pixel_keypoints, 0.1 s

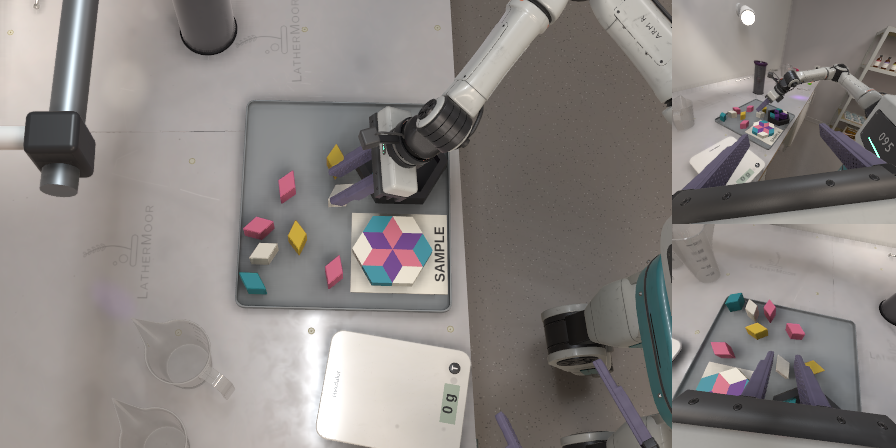R 6 -61 1543, -56 29 78, -5 -95 32, 37. L 273 218 1225, -30 -72 62, 84 -51 -17, 128. Camera 2414, 0 -32 -95

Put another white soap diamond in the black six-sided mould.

R547403502503466502502417502 L759872500767715500663798500
